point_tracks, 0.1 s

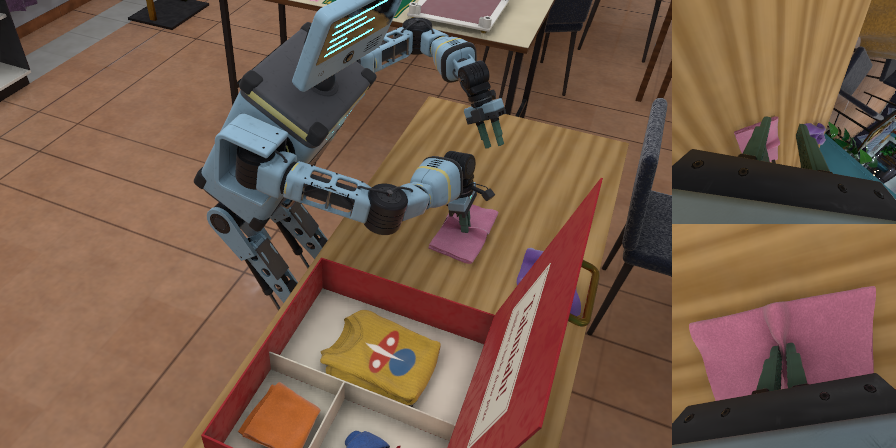R 373 8 1830, 21 80 56, -44 59 -68, 9. L 470 -242 1897, 33 93 18, 62 -7 -78, 36. Base. Camera 2056, 0 -74 -67
0: (460.8, 191.1, 1.762)
1: (466.2, 222.7, 1.840)
2: (463.2, 228.6, 1.820)
10: (481.2, 103.1, 1.875)
11: (500.5, 140.2, 1.875)
12: (485.1, 143.3, 1.919)
base: (0.000, 0.000, 0.000)

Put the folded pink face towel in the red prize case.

0: (460.7, 189.7, 1.759)
1: (466.0, 221.7, 1.835)
2: (463.3, 227.0, 1.818)
10: (481.4, 103.2, 1.875)
11: (500.6, 140.4, 1.875)
12: (485.3, 143.5, 1.918)
